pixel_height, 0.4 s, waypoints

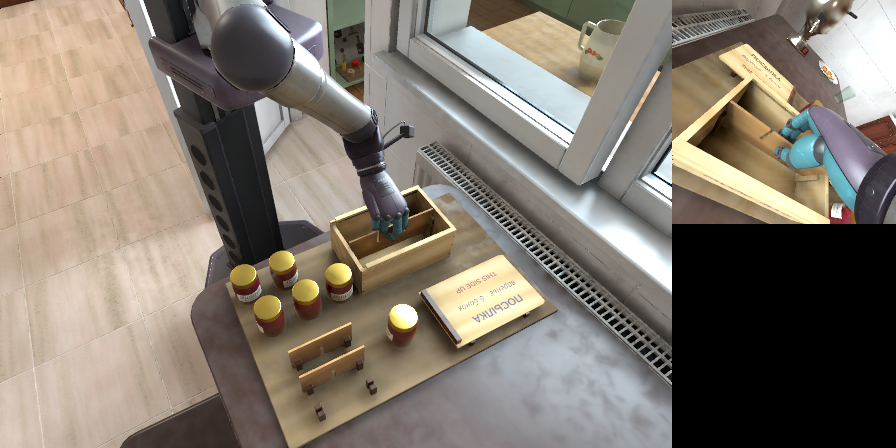R 88 734 600, 0 100 -8, 46 -7 -88, 0, tips 15 40 124, 23 54 125, 7 54 126, -9 38 59, -20 38 54. Base. Camera 817, -3 76 65, 100 4 0

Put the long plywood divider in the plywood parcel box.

R389233071500500500501t502518493i499493497m499492496r500500500l501500500
